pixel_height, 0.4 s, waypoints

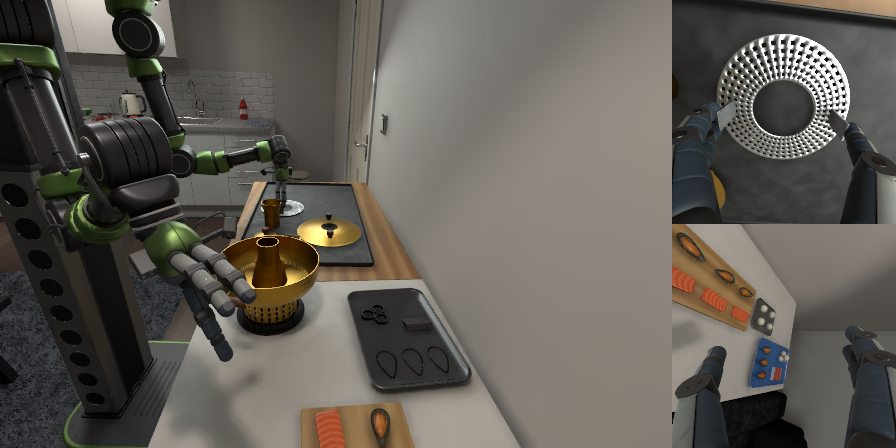R -110 261 280, 67 46 -58, 28 -88 -39, 126, tips 0 -75 146, 12 74 147, -12 74 147. L -205 493 1294, 0 100 0, -6 0 100, 126, tips 0 75 144, 12 -75 145, -12 -75 145. Camera 547, 2 42 91, 100 -4 0

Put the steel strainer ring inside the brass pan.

R227326285i500500500m500500500 L282190084500500500492t500464506i500531507m500529507
